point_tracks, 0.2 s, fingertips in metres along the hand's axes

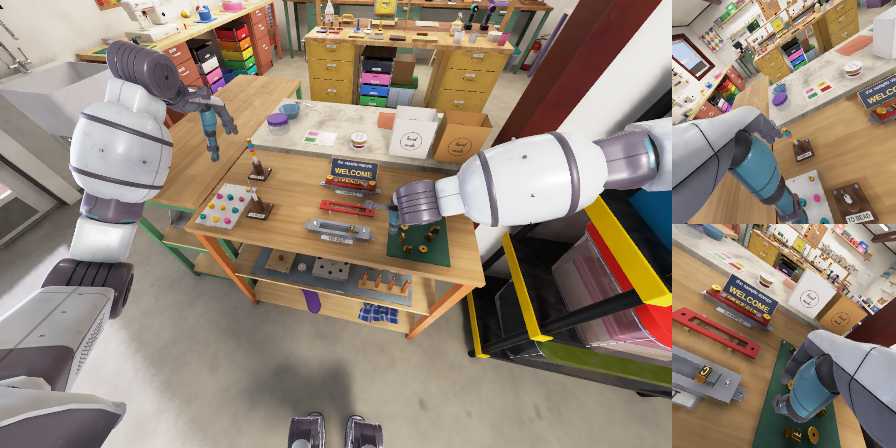R 185 1 711, 0 61 79, 32 -75 58, 9, tips 22 37 153, 24 80 155, 9 53 91. L -341 -250 679, 0 62 79, -6 79 -62, 119, tips 21 13 152, 30 -130 154, 6 -130 154. Base. Camera 1478, 0 -62 -79
0: (402.5, 196.7, 0.616)
1: (392.5, 226.8, 0.702)
2: (394.1, 219.9, 0.719)
3 thumb: (0.022, 0.037, 0.153)
4 index: (0.024, 0.080, 0.155)
5 middle: (0.009, 0.053, 0.091)
10: (204.5, 98.8, 0.585)
11: (213.6, 154.2, 0.637)
12: (230.6, 128.5, 0.722)
13 thumb: (0.021, 0.013, 0.152)
14 index: (0.030, -0.130, 0.154)
15 middle: (0.006, -0.130, 0.154)
base: (0.000, 0.000, 0.000)

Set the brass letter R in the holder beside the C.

0: (412.9, 199.0, 0.618)
1: (401.7, 229.2, 0.704)
2: (403.2, 222.2, 0.721)
3 thumb: (0.022, 0.036, 0.153)
4 index: (0.023, 0.080, 0.155)
5 middle: (0.008, 0.054, 0.092)
10: (204.5, 99.1, 0.586)
11: (213.6, 154.3, 0.637)
12: (230.6, 128.8, 0.723)
